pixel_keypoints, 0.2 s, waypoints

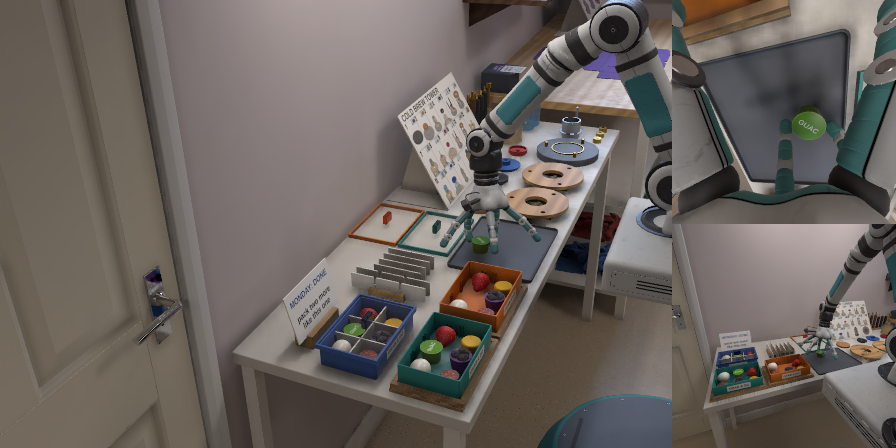R 377 45 1881, 9 96 26, 7 -26 96, 125, tips 0 -119 127, 112 -36 129, 39 54 147, -12 22 156, -112 -36 129. Base. Camera 988, -6 -88 -47

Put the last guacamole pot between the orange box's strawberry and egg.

R649455500654537502647514498t500500500i500500500m494492499r500500500l500500500 B500500500
